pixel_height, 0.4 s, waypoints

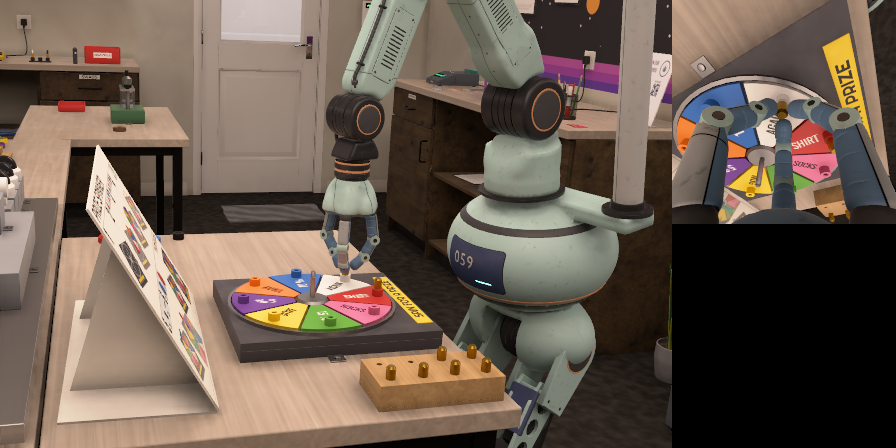R 39 428 1359, 0 100 0, 75 0 -66, 13, tips 0 -16 146, 11 7 145, -13 7 146. Base. Camera 500, 1 26 97, 100 -5 0

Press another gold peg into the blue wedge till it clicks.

R361256101500498500507t500498501i503502501m497502501 B500500500
